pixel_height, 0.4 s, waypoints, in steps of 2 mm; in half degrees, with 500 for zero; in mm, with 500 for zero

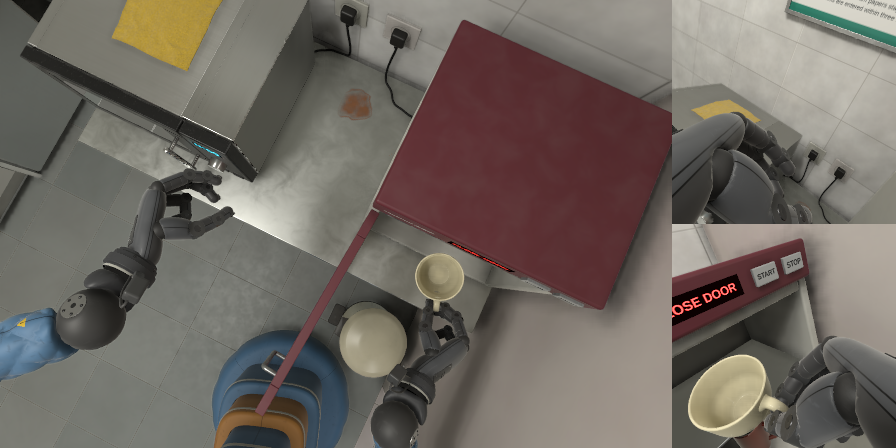R 183 757 -72, -5 62 79, 100 0 6, 0, tips 20 37 124, 24 48 118, 6 46 116, -13 38 59. L -177 589 103, 76 55 33, 40 0 -92, 23, tips 21 -20 124, 26 -69 125, 6 -51 119, -13 -37 59. Camera 1896, 0 99 11, 100 0 0

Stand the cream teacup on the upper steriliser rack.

R463243552499506500500t502515495i499486491m500506504r500500500 L215196653500500500501t500501500i500500500m500501500r500500501
